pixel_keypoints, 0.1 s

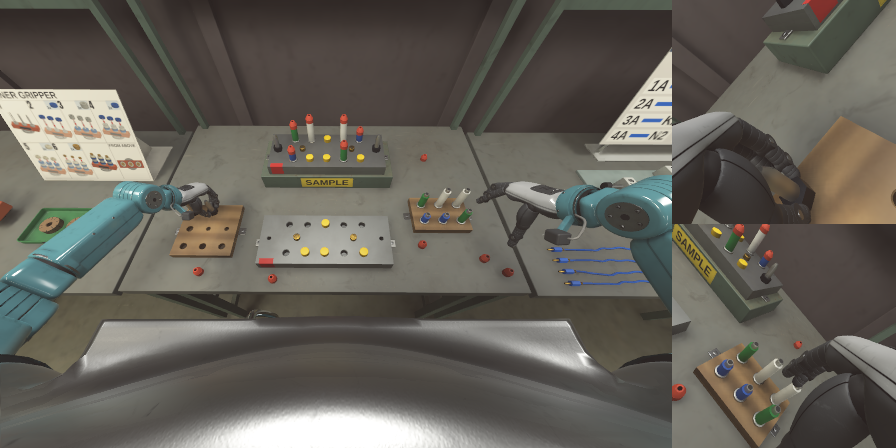R 367 -10 509, 0 50 87, -20 -85 49, 96, tips 15 -12 123, 23 106 124, 6 106 125. L -402 -47 718, 0 50 86, -18 85 -49, 20, tips 15 -29 124, 24 -65 126, 7 -64 125. Base. Head 0 60. Camera 636, 0 -50 -87

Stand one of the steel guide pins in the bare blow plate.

R701441501674525501646462501t500500500i499500500m500500500 L354439497373481503377471492t502487496i499506498m500505499 B500500500
